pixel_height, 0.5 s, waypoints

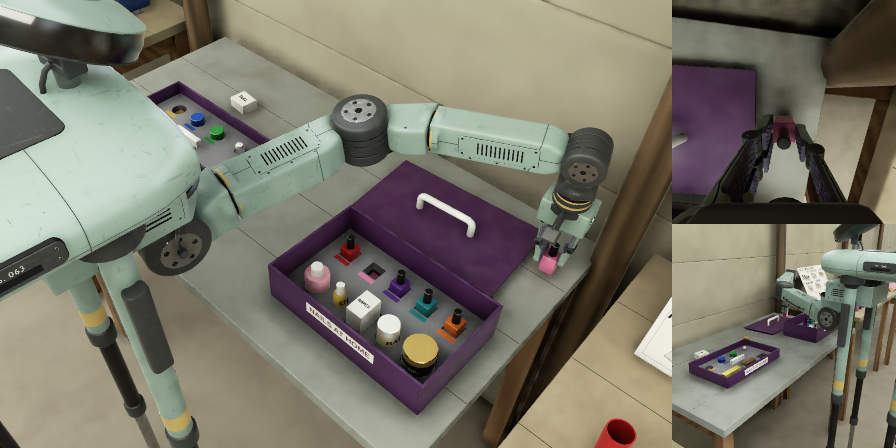R 407 863 777, 6 99 10, 80 1 -60, 27. Base. Camera 914, 1 71 70, 100 -1 0

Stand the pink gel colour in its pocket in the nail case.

R459226130499508500494 B500500500
